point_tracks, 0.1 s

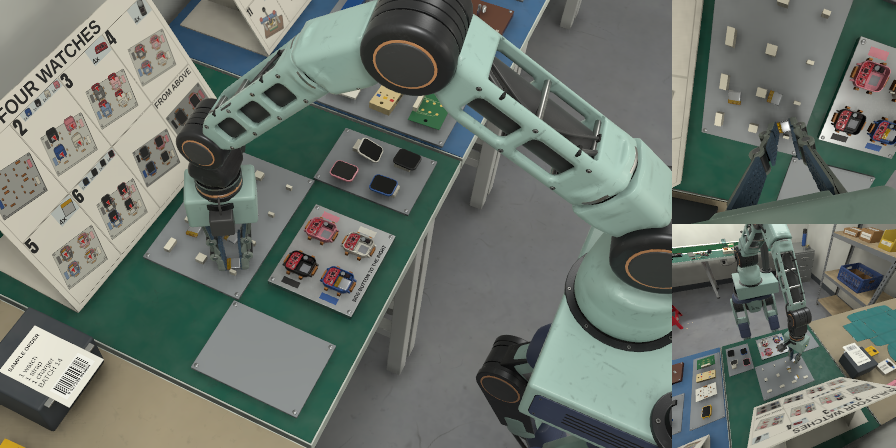R -156 49 1293, 0 57 82, 100 -7 5, 21. Base. Camera 1114, 0 -57 -82
0: (223.0, 208.7, 1.195)
1: (218.0, 256.3, 1.292)
2: (244.9, 254.3, 1.294)
base: (0.000, 0.000, 0.000)

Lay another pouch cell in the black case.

0: (223.2, 204.0, 1.186)
1: (219.5, 252.2, 1.284)
2: (244.0, 250.5, 1.285)
